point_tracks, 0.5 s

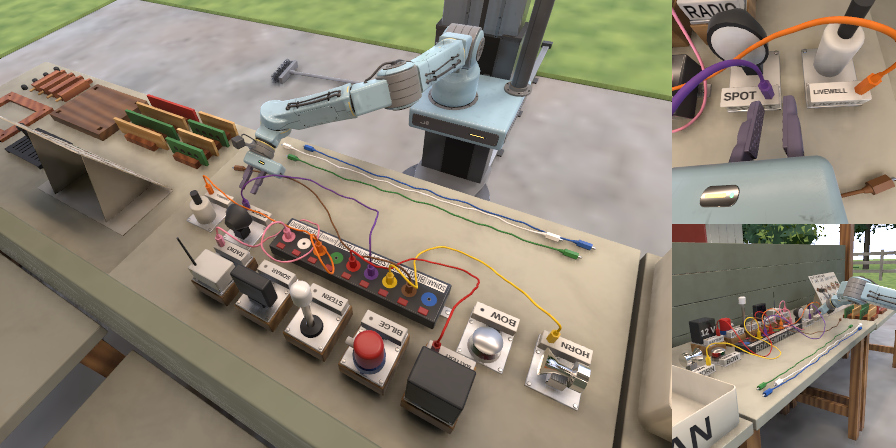R -238 -101 1010, -42 91 -5, -89 -40 22, 23. Camera 768, -9 -63 -77
0: (263.8, 143.3, 1.016)
1: (251.2, 187.5, 1.005)
2: (237.4, 181.3, 1.015)

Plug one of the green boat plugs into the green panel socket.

0: (251.6, 123.2, 0.995)
1: (243.1, 169.8, 1.008)
2: (227.0, 163.4, 0.994)
